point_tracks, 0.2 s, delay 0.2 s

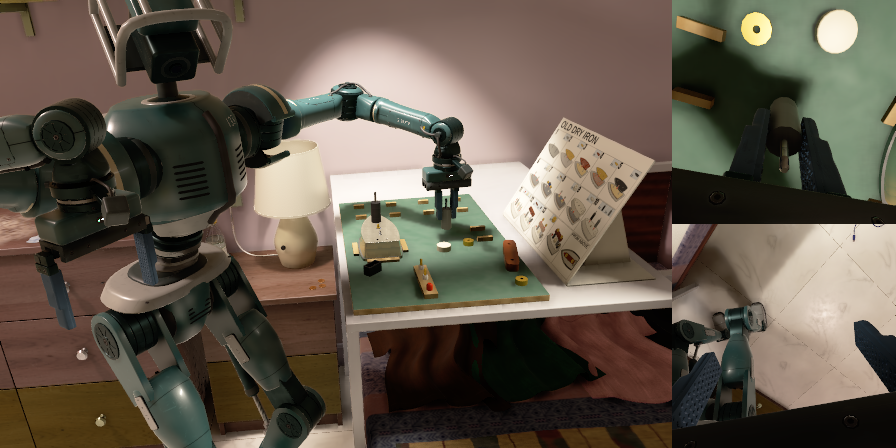R -280 88 702, 6 92 38, -55 35 -76, 110. L 276 -26 1413, 6 92 38, -99 11 -9, 24. Base. Camera 603, -6 -92 -38
0: (87.4, 203.6, 0.657)
1: (151.3, 272.5, 0.751)
2: (61.3, 318.8, 0.653)
10: (445.7, 166.6, 1.368)
11: (436.5, 213.6, 1.411)
12: (453.7, 211.8, 1.415)
base: (0.000, 0.000, 0.000)

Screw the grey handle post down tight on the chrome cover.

0: (87.1, 203.6, 0.657)
1: (151.1, 272.6, 0.751)
2: (61.0, 318.9, 0.652)
10: (420.7, 153.4, 1.329)
11: (414.9, 202.6, 1.368)
12: (427.3, 199.8, 1.380)
